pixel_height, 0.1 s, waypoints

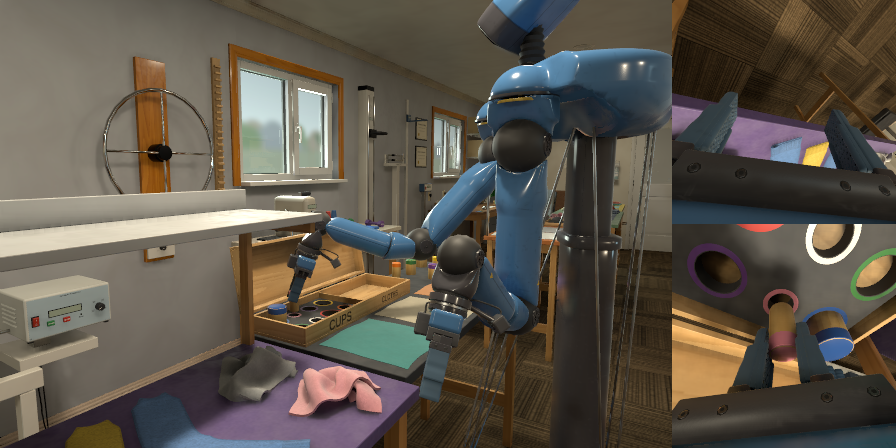R -127 356 1262, -34 94 -5, 16 0 -99, 27. L 149 347 684, -28 91 -32, -18 -37 -91, 94. Base. Camera 441, 0 12 99, 100 1 0

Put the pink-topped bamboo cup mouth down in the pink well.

R292297080500501501492 L429387094501500500500 B500500500
